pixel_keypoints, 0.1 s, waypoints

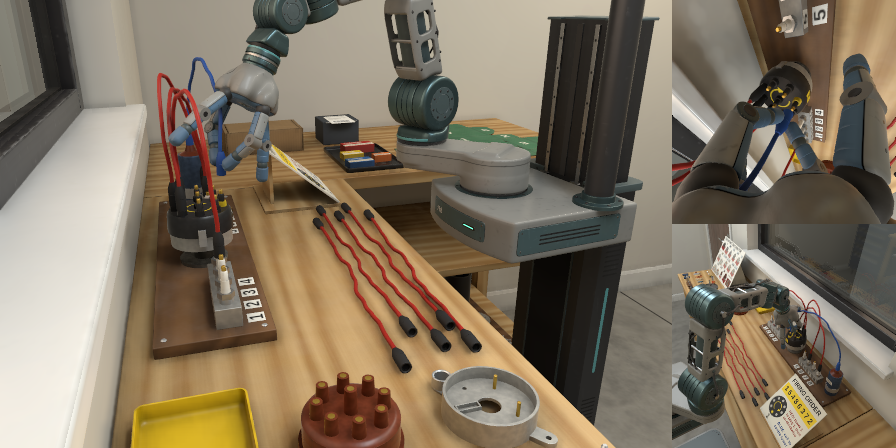R -187 -109 955, -36 93 0, 77 30 -57, 9, tips 0 -13 157, 102 0 154, 0 15 158, -102 0 154. Base. Camera 1283, -2 -93 -36

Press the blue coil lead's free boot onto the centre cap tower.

R397312486367411483374415488t500514493i500500500m500478487r500500500 B500500499
